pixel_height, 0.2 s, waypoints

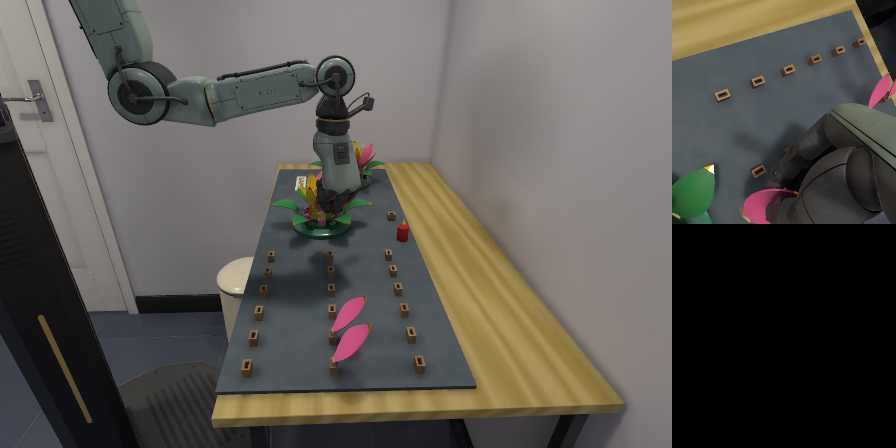R -16 348 767, -33 82 47, 37 57 -73, 0, tips 20 47 149, 31 63 150, 8 63 150, -13 52 67. Base. Camera 509, 0 47 88, 100 0 0

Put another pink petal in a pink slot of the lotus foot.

R323193157500526500500t501509497i499495498m500496498r500500500 B500500500
